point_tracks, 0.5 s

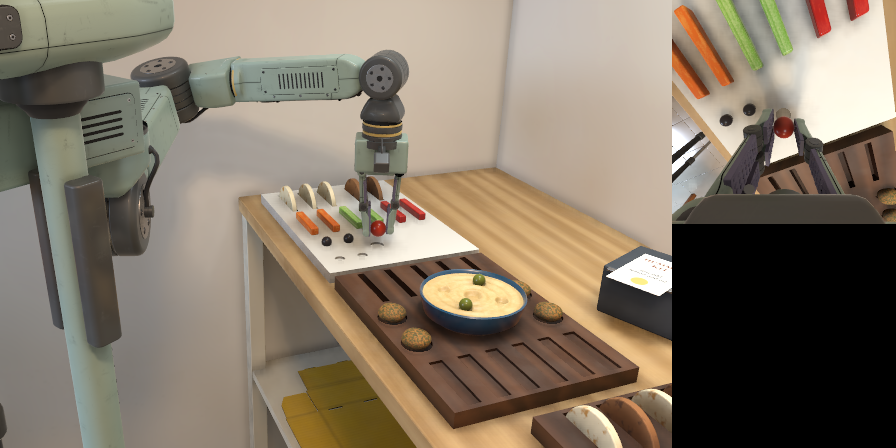R 71 -3 1216, -1 93 38, 100 4 -5, 25. Base. Camera 517, 2 -93 -38
0: (380.3, 151.8, 1.171)
1: (363.9, 220.5, 1.218)
2: (391.2, 221.5, 1.215)
base: (0.000, 0.000, 0.000)

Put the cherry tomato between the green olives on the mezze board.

0: (416.4, 142.0, 1.065)
1: (397.4, 217.7, 1.111)
2: (426.5, 218.8, 1.109)
